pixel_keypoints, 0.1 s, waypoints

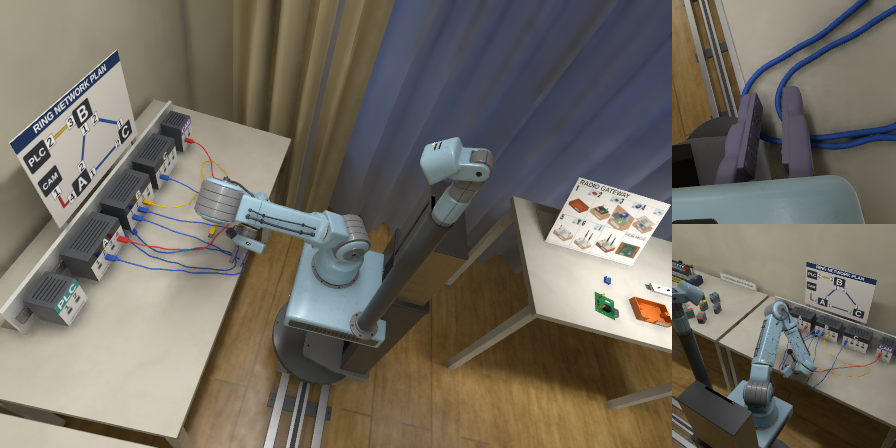R -333 118 1213, -39 92 -5, -92 -39 3, 17. Base. Camera 1105, 22 -60 -77

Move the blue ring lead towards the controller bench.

R413504504401557504394552504 B500500500
